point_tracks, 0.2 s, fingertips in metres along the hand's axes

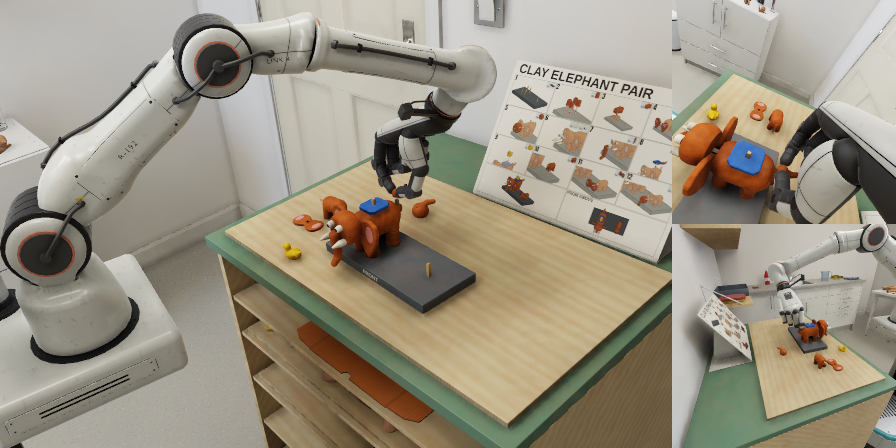R 116 -56 1243, -3 91 42, -54 -37 76, 2, tips 24 49 155, 26 79 157, 9 64 89, -14 61 79, -31 60 72. Base. Camera 730, -11 -85 -52
0: (400.0, 133.8, 1.193)
1: (398.7, 196.0, 1.235)
2: (391.9, 192.2, 1.251)
3 thumb: (0.024, 0.049, 0.155)
4 index: (0.026, 0.079, 0.157)
5 middle: (0.009, 0.064, 0.089)
6 ring: (-0.014, 0.061, 0.079)
7 little: (-0.031, 0.060, 0.072)
base: (0.000, 0.000, 0.000)

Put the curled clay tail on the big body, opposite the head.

0: (400.5, 136.9, 1.196)
1: (399.0, 198.7, 1.238)
2: (392.7, 195.2, 1.253)
3 thumb: (0.026, 0.061, 0.150)
4 index: (0.028, 0.069, 0.151)
6 ring: (-0.014, 0.062, 0.079)
